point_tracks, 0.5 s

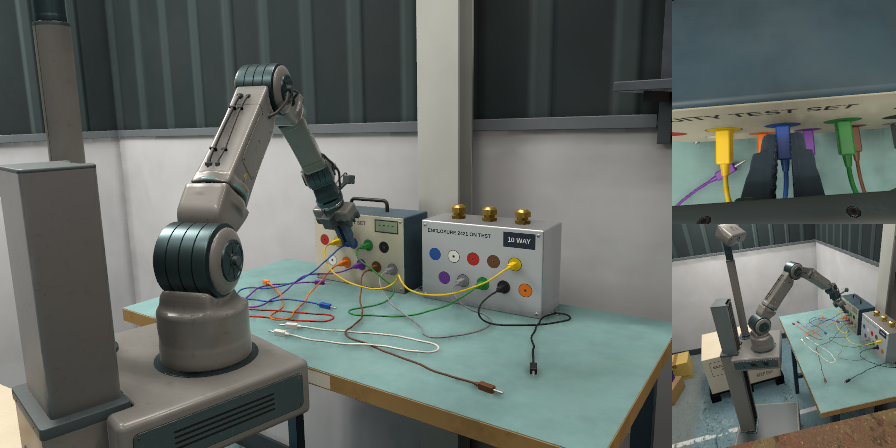R 33 46 1546, 34 77 54, 78 8 -62, 11. Base. Camera 450, -4 -98 -18
0: (331.7, 205.0, 1.481)
1: (342.7, 239.7, 1.555)
2: (351.8, 240.9, 1.536)
base: (0.000, 0.000, 0.000)

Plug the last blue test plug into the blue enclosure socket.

0: (331.8, 204.7, 1.480)
1: (340.3, 239.1, 1.559)
2: (353.9, 241.0, 1.531)
base: (0.000, 0.000, 0.001)
